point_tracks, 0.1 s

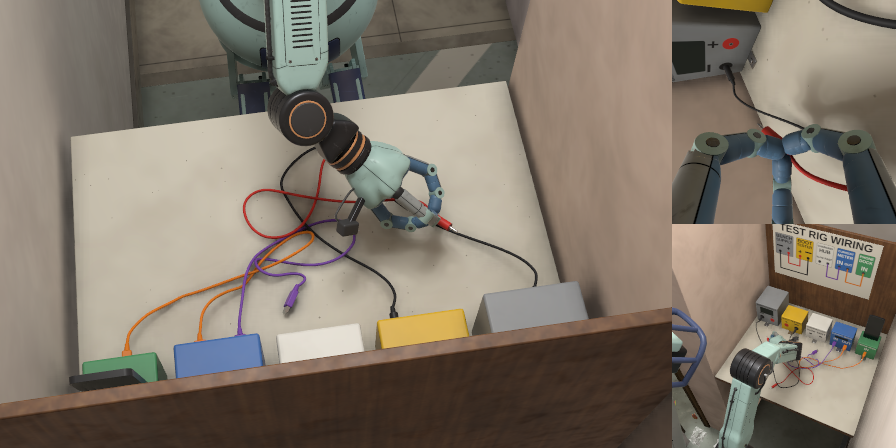R 136 -8 1422, 73 54 43, -25 -37 89, 2, tips 0 -7 131, 9 1 132, -10 4 133. Base. Camera 1328, -1 -45 -90
0: (371.4, 168.9, 1.370)
1: (435.2, 219.8, 1.412)
2: (429.9, 214.0, 1.432)
3: (0.000, -0.007, 0.131)
4: (0.009, 0.001, 0.132)
5: (-0.010, 0.004, 0.133)
base: (0.000, 0.000, 0.000)

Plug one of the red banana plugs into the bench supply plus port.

0: (398.6, 181.4, 1.366)
1: (455.6, 241.7, 1.402)
2: (453.5, 234.8, 1.420)
3: (0.000, -0.003, 0.127)
4: (-0.003, -0.002, 0.124)
5: (0.002, -0.001, 0.124)
